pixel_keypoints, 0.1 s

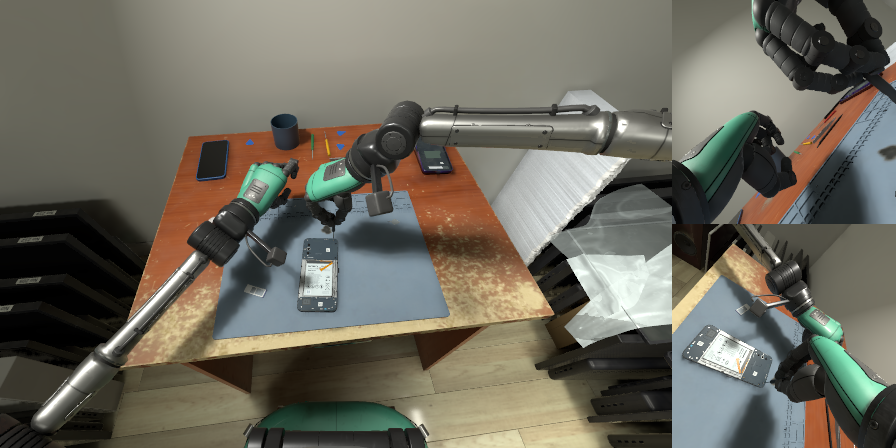R -7 -8 522, 8 56 83, -98 -9 15, 0, tips 13 38 125, 21 48 122, 4 53 122, -9 33 67, -19 34 62. L -97 -90 614, 26 -20 94, -38 88 29, 10, tips 17 -29 107, 18 -65 108, 6 -43 74, -10 -40 66, -21 -40 60. Base. Head 0 44. Camera 1259, 0 -60 -80

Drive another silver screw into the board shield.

R487425503501495498488491503t498508497i500499500m501496498r500500500l501500500 L428443500453445499456430502t500500500i500501500m500500500r500500499l500500500 B500500500 E500500
